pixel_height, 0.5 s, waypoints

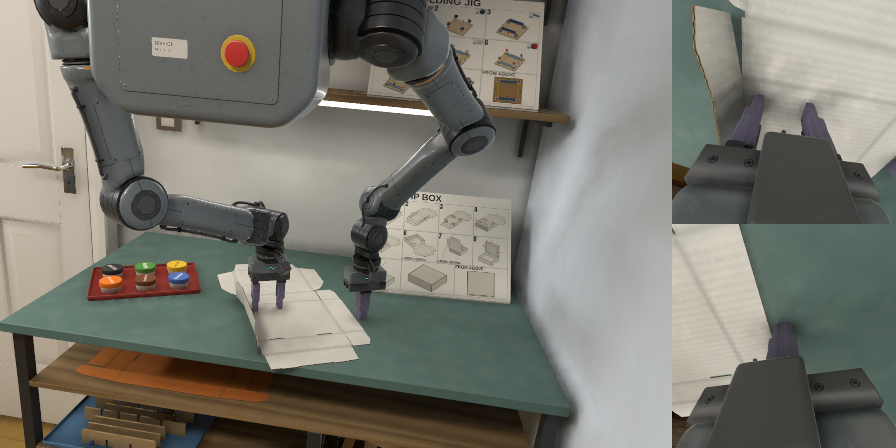R 112 591 1171, 0 100 0, 94 0 33, 0. L -124 587 1177, 0 100 0, 95 0 32, 50. Base. Camera 603, 2 30 96, 100 -8 0

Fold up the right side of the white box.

R355313011500500501500 L266306007500500500500 B500500500
